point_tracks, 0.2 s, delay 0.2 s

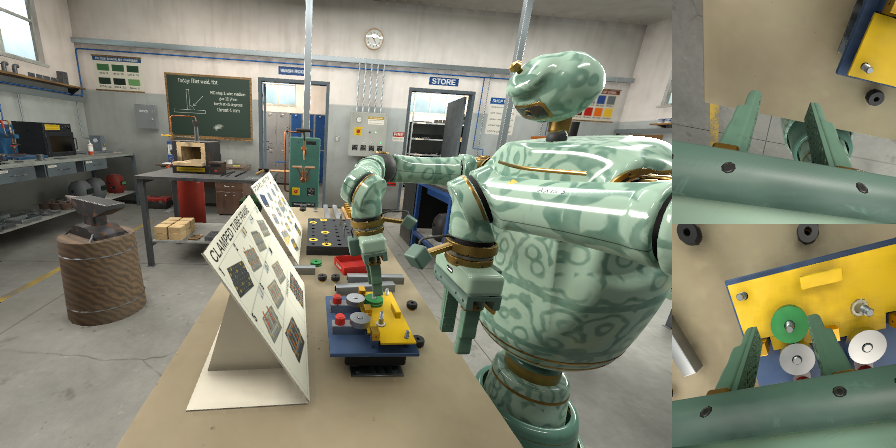R 85 130 667, 14 95 27, 7 26 -96, 45. L 181 168 468, -5 96 26, -7 -26 96, 43. Base. Camera 1264, 5 -96 -27
0: (367.7, 230.8, 0.635)
1: (371.3, 276.6, 0.699)
2: (377.1, 290.1, 0.636)
10: (466.7, 259.6, 0.437)
11: (445.0, 321.2, 0.498)
12: (463.4, 346.5, 0.438)
base: (0.000, 0.000, 0.000)

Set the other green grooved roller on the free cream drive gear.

0: (351.5, 210.7, 0.714)
1: (353.9, 252.8, 0.783)
2: (358.1, 264.7, 0.710)
10: (448.7, 255.8, 0.530)
11: (426.2, 308.0, 0.590)
12: (439.1, 327.3, 0.529)
